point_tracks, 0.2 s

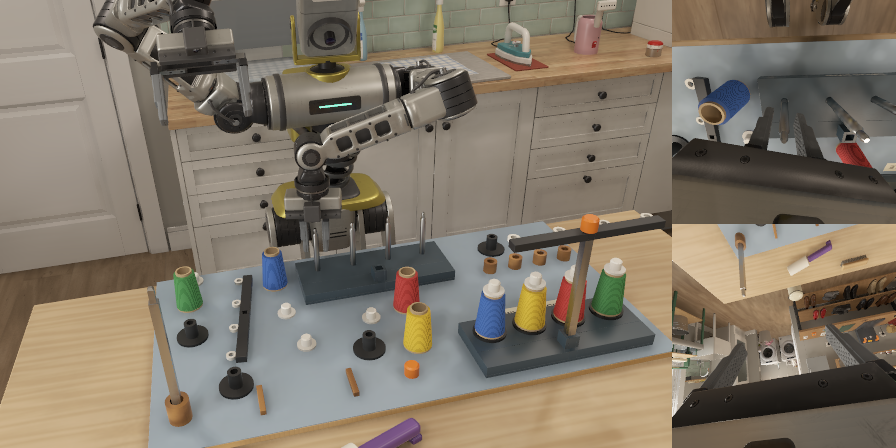R -191 -166 897, 18 95 -27, 97 -14 17, 110. L -42 43 1274, 4 88 48, 100 -1 -5, 30. Base. Camera 1652, -4 -87 -50
0: (194.5, 39.0, 0.929)
1: (159.2, 115.0, 0.886)
2: (248.9, 105.1, 0.908)
10: (311.8, 191.9, 1.217)
11: (326.9, 243.7, 1.273)
12: (303.1, 244.0, 1.276)
base: (0.000, 0.000, 0.000)

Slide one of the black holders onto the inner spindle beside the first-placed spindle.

0: (194.5, 39.0, 0.929)
1: (159.2, 114.8, 0.886)
2: (249.0, 105.0, 0.909)
10: (311.4, 177.2, 1.199)
11: (326.8, 230.3, 1.256)
12: (302.7, 230.7, 1.258)
